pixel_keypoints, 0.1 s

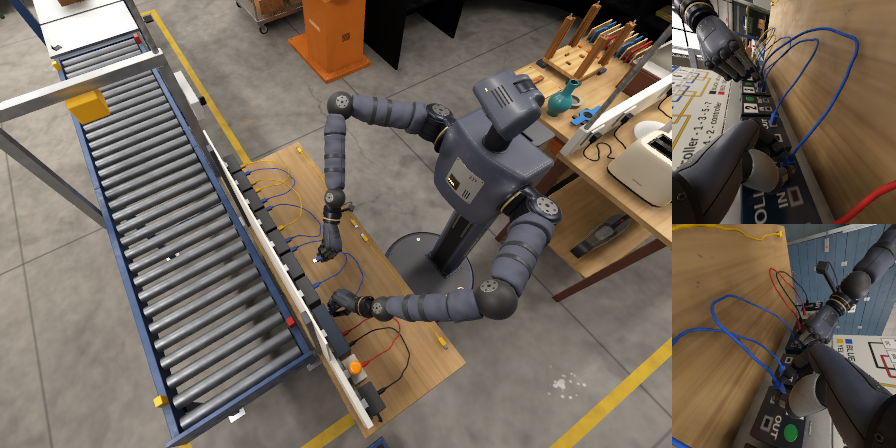R -51 118 1202, -57 66 49, 51 75 -42, 4, tips 15 33 124, 16 59 126, 7 44 64, -10 43 57, -21 41 52. L -8 297 1135, -54 65 53, 51 76 -41, 2, tips 16 -35 124, 16 -60 126, 6 -45 63, -11 -43 56, -22 -42 51. Base. Camera 1227, -2 -49 -87

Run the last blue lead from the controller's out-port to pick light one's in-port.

R504515500484545498486549502t501509497i501491497m500500499r500500500l500501499 L516599499498630501496626498t500502500i500498500m500500500r500500500l500500500
